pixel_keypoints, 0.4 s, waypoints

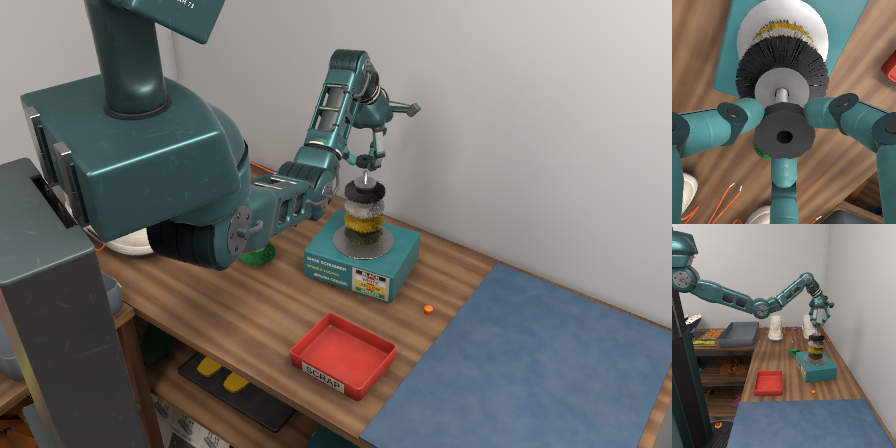R 64 -136 1444, -1 80 60, -56 49 -66, 32, tips 0 -24 151, 20 12 152, -23 13 152. Base. Camera 1839, 0 -80 -60

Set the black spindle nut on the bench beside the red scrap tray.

R513339474518411472506422479t500509496i487490493m512490494 B500500500
